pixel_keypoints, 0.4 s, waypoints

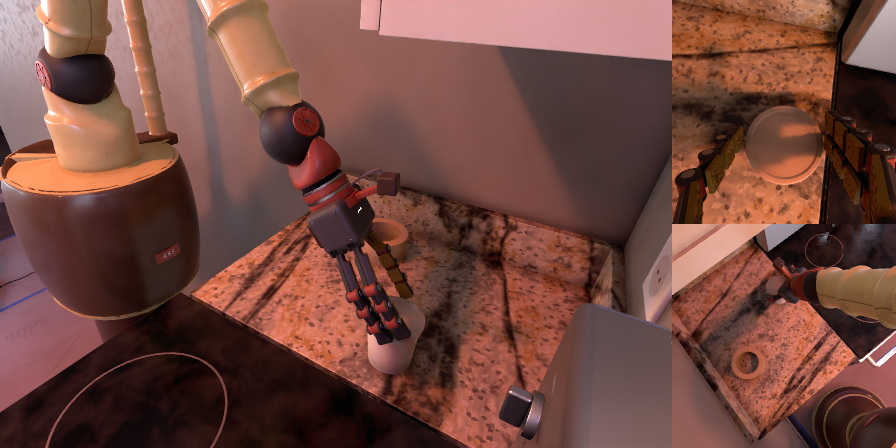R 86 117 540, 51 84 20, -32 40 -86, 87. Camera 474, 3 -86 -51

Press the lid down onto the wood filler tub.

R517518501566590508551664493
